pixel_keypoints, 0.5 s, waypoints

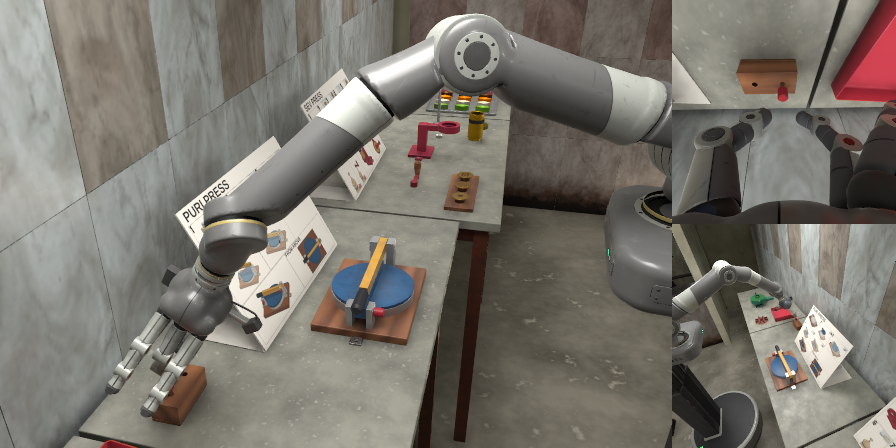R -266 211 1013, -45 75 49, -29 39 -87, 33, tips 0 -29 176, 30 125 157, 0 27 178, -30 125 157. Base. Camera 784, -1 -89 -46

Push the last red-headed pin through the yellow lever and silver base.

R360639515344697516326727512t500500500i500500500m500500500r500500500 B500500500
